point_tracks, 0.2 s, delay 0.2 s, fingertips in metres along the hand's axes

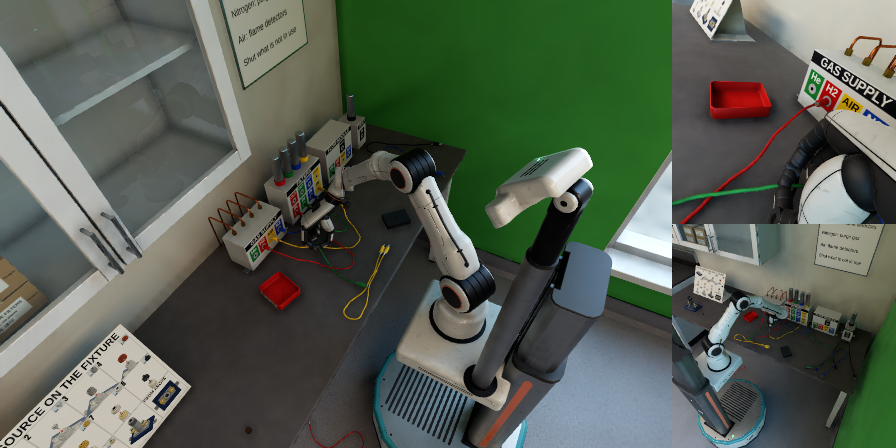R -64 95 1530, 13 88 45, -98 17 -5, 0, tips 25 57 154, 27 72 156, 10 64 89, -14 62 79, -32 59 72. Base. Camera 2049, -7 -67 -73
0: (313.7, 220.2, 1.475)
1: (321.0, 247.4, 1.530)
2: (315.9, 248.3, 1.529)
3 thumb: (0.025, 0.057, 0.154)
4 index: (0.027, 0.072, 0.156)
5 middle: (0.010, 0.064, 0.089)
6 ring: (-0.014, 0.062, 0.079)
7 little: (-0.032, 0.059, 0.072)
base: (0.000, 0.000, 0.000)

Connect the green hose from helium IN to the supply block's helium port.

0: (315.1, 218.5, 1.498)
1: (322.5, 245.2, 1.554)
2: (317.5, 246.2, 1.552)
3 thumb: (0.030, 0.090, 0.132)
4 index: (0.034, 0.042, 0.132)
5 middle: (0.010, 0.064, 0.088)
6 ring: (-0.014, 0.062, 0.078)
7 little: (-0.031, 0.059, 0.072)
